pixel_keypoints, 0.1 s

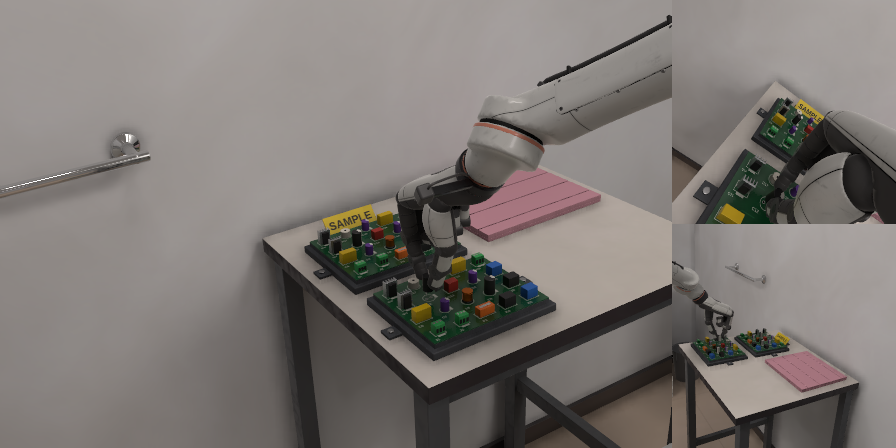R 134 70 1170, 5 87 48, -48 -40 78, 1, tips 21 51 177, 23 83 178, 9 63 89, -14 60 80, -31 59 73. Base. Camera 654, -8 -89 -44

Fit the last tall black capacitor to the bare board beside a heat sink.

R592465502594578503588571500t501512497i502489496m500499500r500500500l501499500 B500500500
